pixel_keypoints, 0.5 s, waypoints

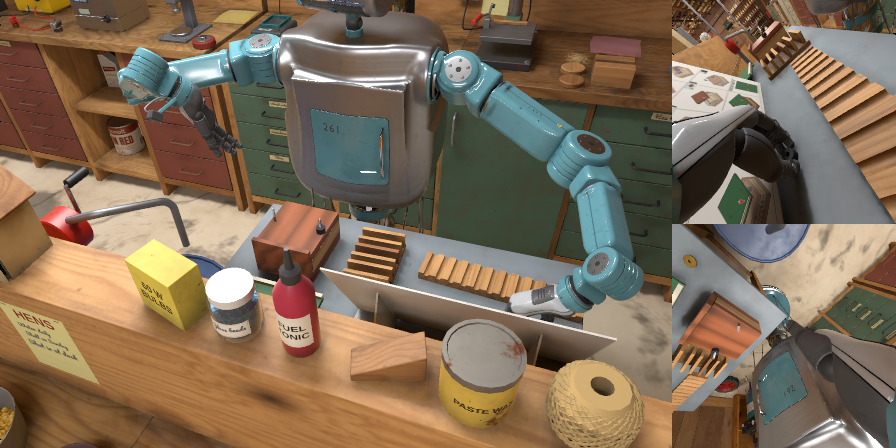R -199 -195 1107, 95 30 3, -12 27 96, 29, tips 55 104 74, 27 144 97, 4 153 102. L 360 207 994, 7 76 65, 97 11 -23, 17, tips 16 -31 124, 24 -63 125, 6 -63 125. Base. Camera 835, -6 -76 -64

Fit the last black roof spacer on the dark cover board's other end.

R353337500406354497407371503i500499501m500501501 L697588491692654494680651490t501486495i499506498m499507497 B500500500
